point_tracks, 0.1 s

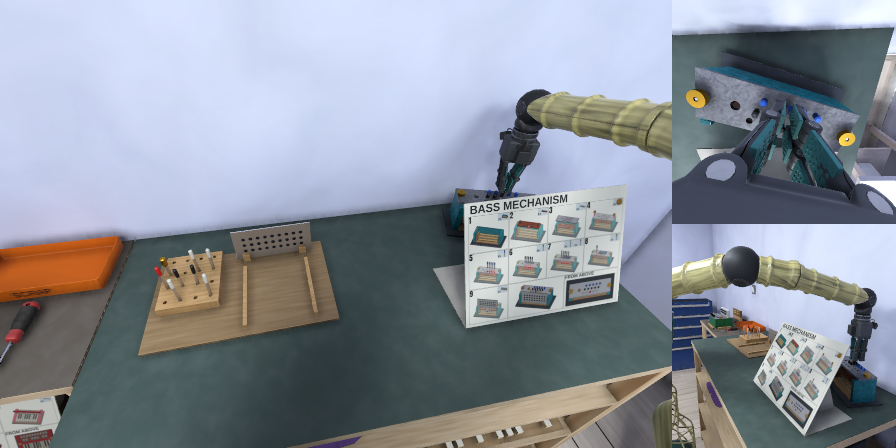R 509 -120 965, 0 77 63, 99 9 -11, 9. Base. Head -5 41. Camera 693, 0 -76 -65
0: (518.2, 146.4, 0.889)
1: (498.6, 182.9, 0.967)
2: (508.6, 183.6, 0.964)
base: (0.000, 0.000, 0.000)
head: (-0.091, 0.712)

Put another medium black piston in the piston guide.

0: (516.9, 149.8, 0.895)
1: (497.7, 185.7, 0.973)
2: (507.4, 186.4, 0.970)
